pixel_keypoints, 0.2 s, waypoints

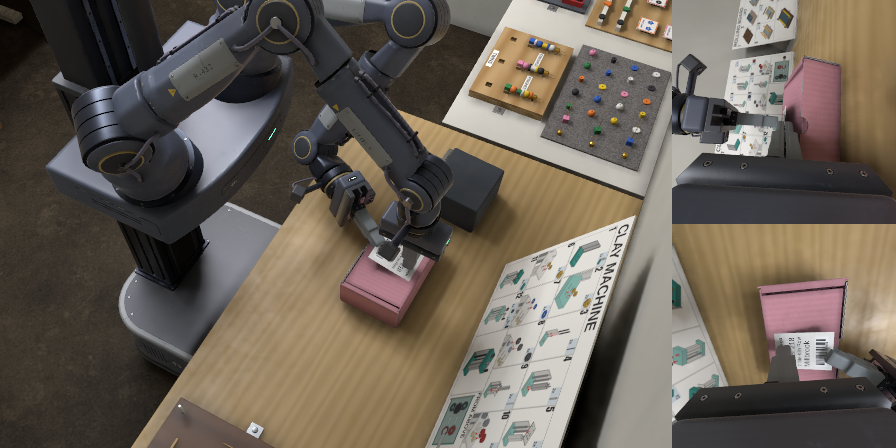R 130 65 1203, -1 56 83, -86 -42 28, 0. L 74 30 1239, 51 79 -34, -17 48 86, 0. Base. Camera 1896, 0 -56 -83

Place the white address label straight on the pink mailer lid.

R578503512577563512567556512 L505448501538530505541517496 B501501500
